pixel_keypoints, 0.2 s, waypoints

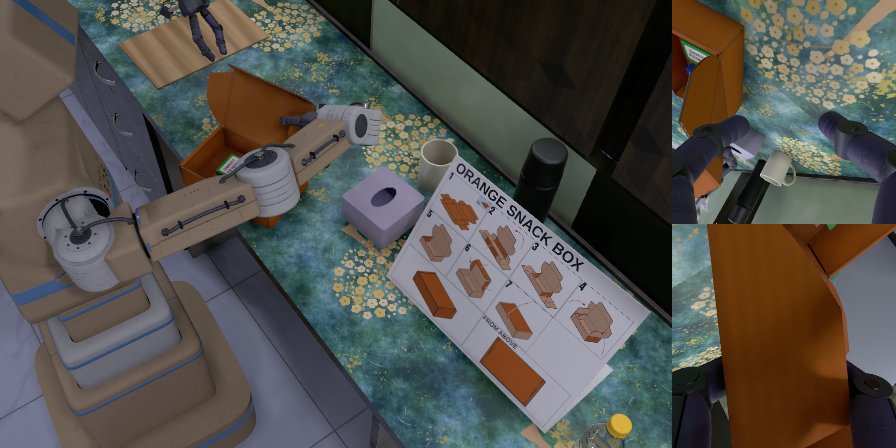R -97 -218 1486, -63 -15 76, -77 -1 -64, 3, tips 0 -13 145, 0 7 144. L -275 -396 1603, 40 87 30, 27 -42 87, 47, tips 0 32 146, 0 -32 147. Base. Camera 2006, 0 -60 -80

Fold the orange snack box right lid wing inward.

R488351499460348501448346497t500493500i500509500 L357167500387238502373247498t500500500i500500500 B500500500
